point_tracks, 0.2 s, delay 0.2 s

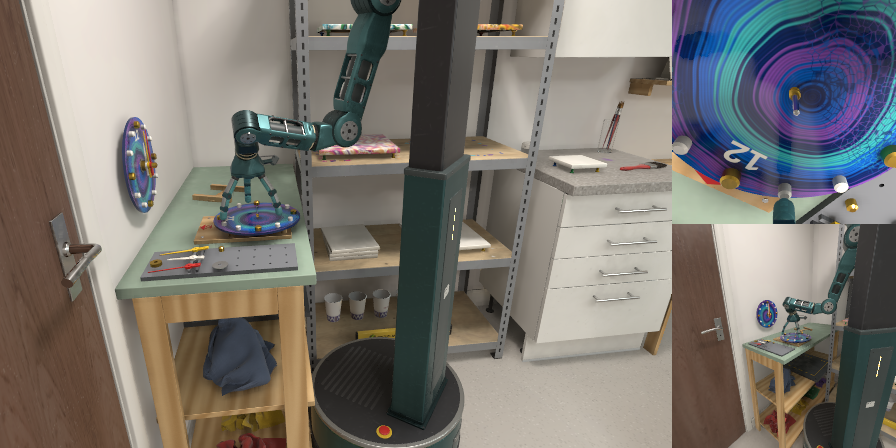R -238 -46 1193, -1 93 37, 26 36 -90, 148, tips 0 -84 153, 73 42 153, -73 42 153. Base. Camera 1330, 0 -93 -38
0: (246.3, 164.2, 1.149)
1: (247.1, 197.4, 1.268)
2: (251.8, 217.0, 1.118)
3: (0.000, -0.084, 0.153)
4: (0.073, 0.042, 0.153)
5: (-0.073, 0.042, 0.153)
base: (0.000, 0.000, 0.000)

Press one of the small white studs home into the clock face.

0: (248.5, 173.9, 1.163)
1: (249.8, 205.2, 1.284)
2: (256.1, 226.2, 1.135)
